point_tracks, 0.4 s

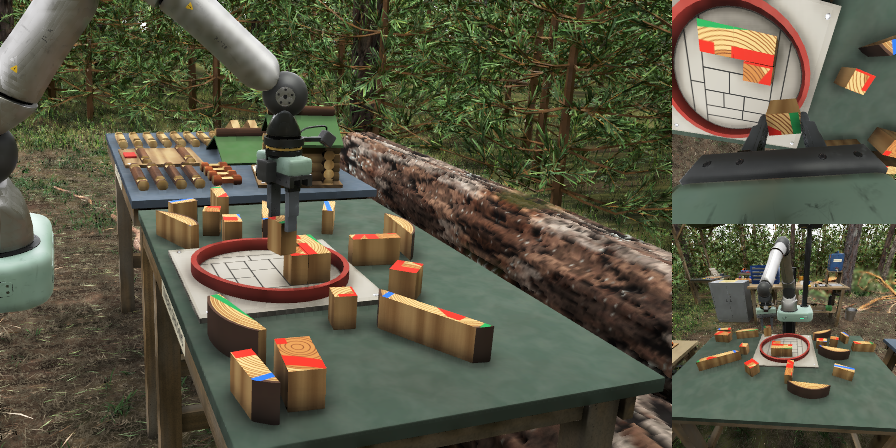R -96 -5 1263, -4 96 27, 60 24 -76, 44. Base. Camera 497, 4 -96 -28
0: (282.8, 153.6, 1.230)
1: (271.8, 215.8, 1.287)
2: (291.2, 224.4, 1.238)
base: (0.000, 0.000, 0.000)

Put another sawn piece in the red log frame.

0: (289.9, 145.2, 1.310)
1: (275.4, 206.0, 1.353)
2: (301.1, 209.8, 1.335)
